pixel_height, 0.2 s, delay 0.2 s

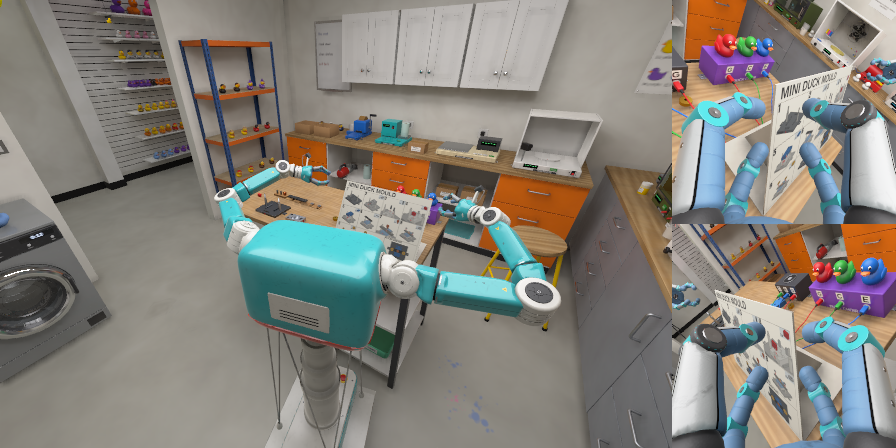R 432 509 973, -37 21 90, 35 93 -8, 44, tips 0 -29 123, 29 0 123, 0 29 123, -29 0 123. L -47 512 1276, 98 21 4, 22 -94 -28, 44, tips 0 29 123, 29 0 123, 0 -29 123, -29 0 123. Base. Camera 806, 0 52 85, 100 1 0

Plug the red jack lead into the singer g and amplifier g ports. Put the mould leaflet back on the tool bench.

R449198329502516501500t500500500i501500499m500500500r500500500 L324171326501484500499t500500500i501500500m500500500r500500500 B500500500
